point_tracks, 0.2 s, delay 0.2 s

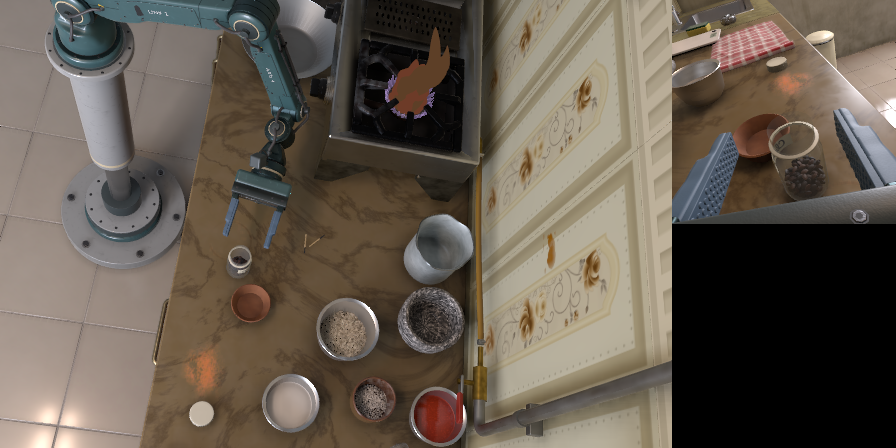R -174 23 1419, -28 94 -19, -96 -29 -5, 72. Camera 1429, 18 -38 -91
0: (264.5, 178.1, 1.441)
1: (268.9, 241.8, 1.421)
2: (223.9, 228.1, 1.416)

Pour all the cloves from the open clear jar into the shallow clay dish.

0: (263.2, 179.6, 1.445)
1: (268.4, 243.1, 1.425)
2: (223.2, 229.8, 1.417)
